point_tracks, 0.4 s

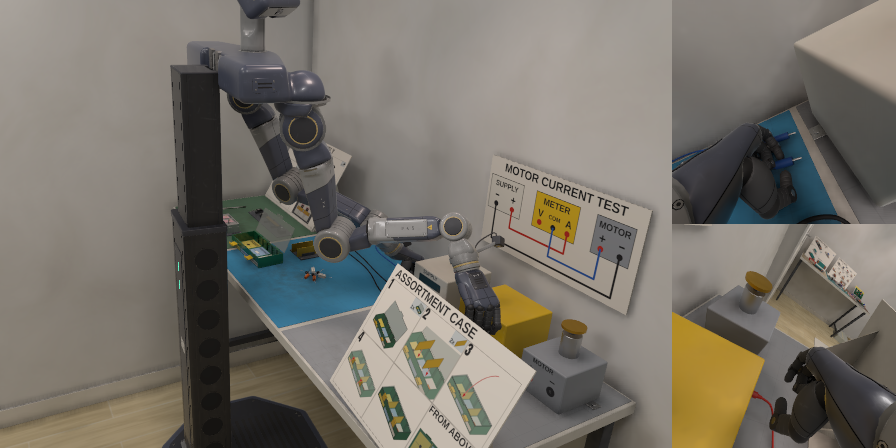R 328 239 1363, -1 92 38, 36 36 -86, 13, tips 17 27 106, 17 67 107, 7 44 74, -10 40 66, -21 39 60. L 233 189 1782, 9 98 16, -84 17 -51, 7, tips 17 -31 106, 18 -63 107, 6 -43 74, -10 -40 66, -21 -39 60. Base. Camera 811, 4 -93 -36
0: (485.5, 281.6, 1.317)
1: (476.0, 324.9, 1.377)
2: (484.4, 332.4, 1.349)
3: (0.017, 0.027, 0.106)
4: (0.017, 0.067, 0.107)
5: (0.007, 0.044, 0.074)
6: (-0.010, 0.040, 0.066)
7: (-0.021, 0.039, 0.060)
10: (411.0, 247.3, 1.762)
11: (410.3, 288.0, 1.774)
12: (417.5, 285.9, 1.789)
13: (0.017, -0.031, 0.106)
14: (0.018, -0.063, 0.107)
15: (0.006, -0.043, 0.074)
16: (-0.010, -0.040, 0.066)
17: (-0.021, -0.039, 0.060)
base: (0.000, 0.000, 0.000)

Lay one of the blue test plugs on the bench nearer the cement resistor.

0: (485.8, 281.7, 1.317)
1: (476.2, 325.1, 1.377)
2: (484.7, 332.6, 1.349)
3: (0.018, 0.026, 0.106)
4: (0.017, 0.066, 0.107)
10: (410.9, 247.9, 1.763)
11: (410.9, 288.3, 1.777)
12: (416.6, 286.7, 1.788)
13: (0.017, -0.035, 0.107)
14: (0.018, -0.059, 0.108)
